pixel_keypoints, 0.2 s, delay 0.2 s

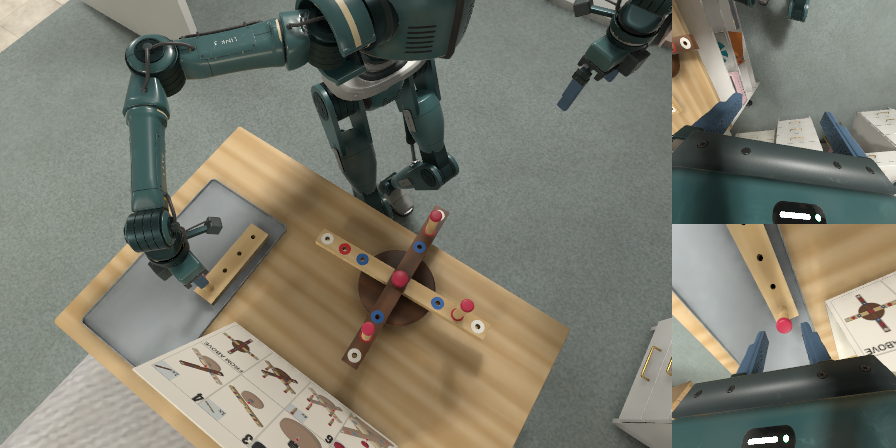R -283 97 871, 2 42 91, 69 65 -32, 46. L 470 -253 818, 2 40 91, 83 -52 21, 110. Base. Camera 965, -2 -40 -91

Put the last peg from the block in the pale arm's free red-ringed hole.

R343549537 L787220500 B500500500
